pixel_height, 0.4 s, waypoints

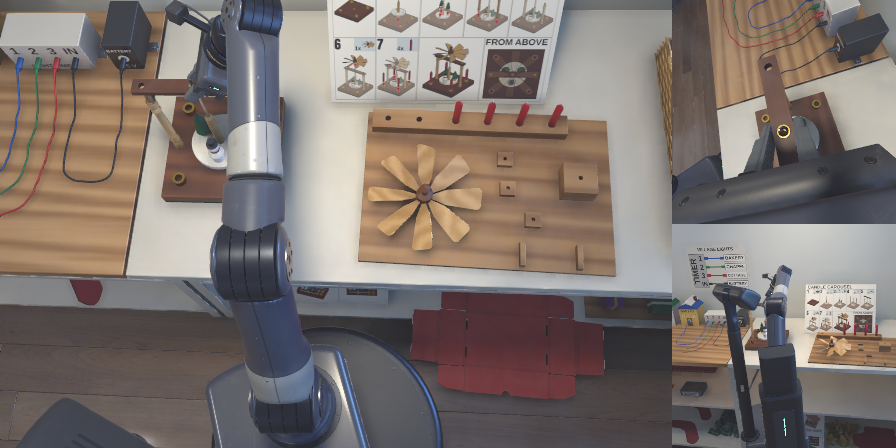R -297 911 574, -59 81 2, 5 1 100, 25. Base. Camera 1156, -7 94 34, 100 7 0

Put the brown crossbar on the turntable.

R195089234500500500490
